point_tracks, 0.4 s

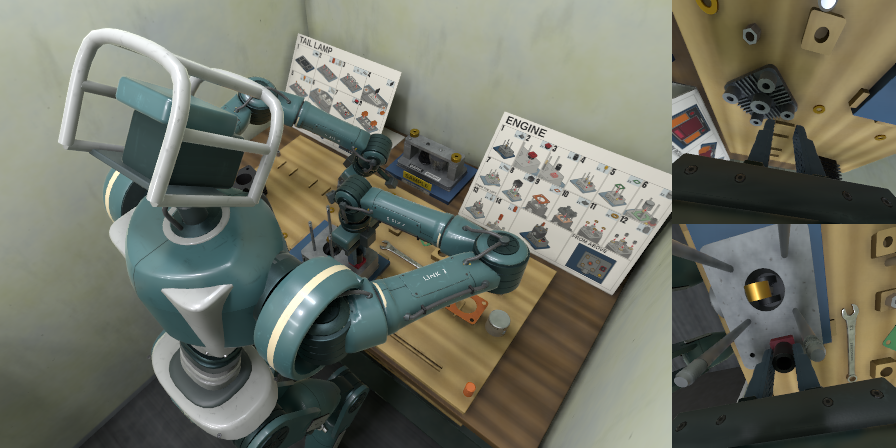R 50 74 1017, 7 64 76, 66 -60 45, 24. L 33 -111 1210, -32 32 89, -65 61 -45, 25. Base. Camera 947, -7 -64 -77
0: (354.4, 221.3, 0.926)
1: (350.0, 260.0, 1.008)
2: (361.8, 248.1, 1.027)
10: (362.6, 165.1, 1.103)
11: (341.5, 188.3, 1.200)
12: (351.8, 179.2, 1.220)
base: (0.000, 0.000, 0.000)

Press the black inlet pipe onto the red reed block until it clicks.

0: (354.3, 220.9, 0.924)
1: (353.1, 256.4, 1.012)
2: (358.6, 250.9, 1.021)
10: (362.5, 165.0, 1.103)
11: (341.4, 188.3, 1.200)
12: (351.8, 179.1, 1.220)
